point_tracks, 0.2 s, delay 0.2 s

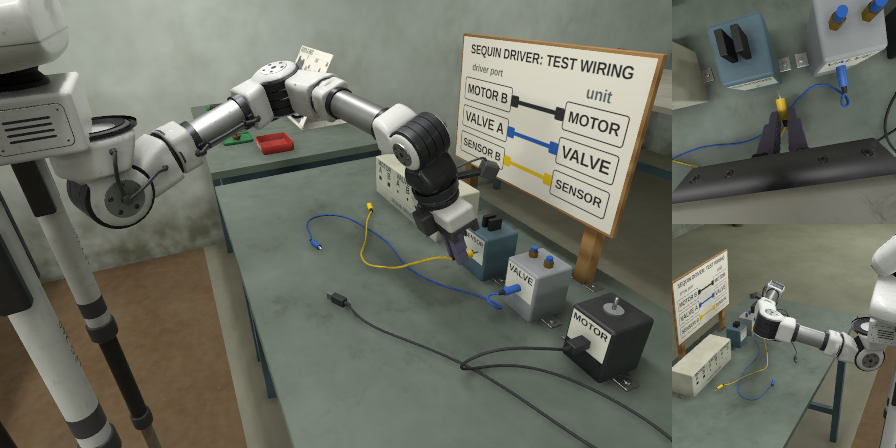R 206 49 736, 39 74 55, 35 43 -83, 11. Base. Camera 484, -6 -88 -48
0: (438.1, 197.3, 0.670)
1: (451.3, 247.7, 0.748)
2: (462.0, 256.7, 0.723)
base: (0.000, 0.000, 0.000)

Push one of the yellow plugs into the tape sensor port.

0: (431.9, 199.2, 0.703)
1: (446.9, 248.8, 0.777)
2: (453.3, 254.3, 0.760)
